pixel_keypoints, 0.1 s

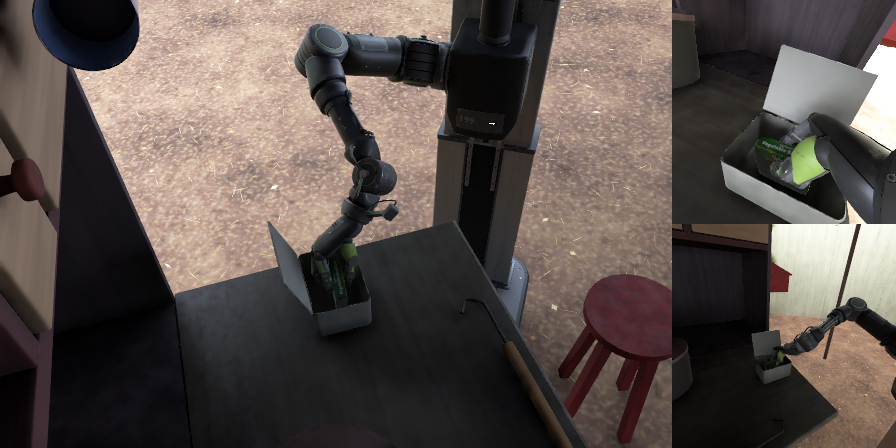R 3 111 1164, 18 93 33, -97 23 -11, 19, tips 16 32 113, 24 68 113, 6 67 114, -11 66 112, -28 65 100. Camera 1877, -7 -69 -72

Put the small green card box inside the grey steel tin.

R489501503507584503494589504t500499500i500501500m500500501r500499500l500500500
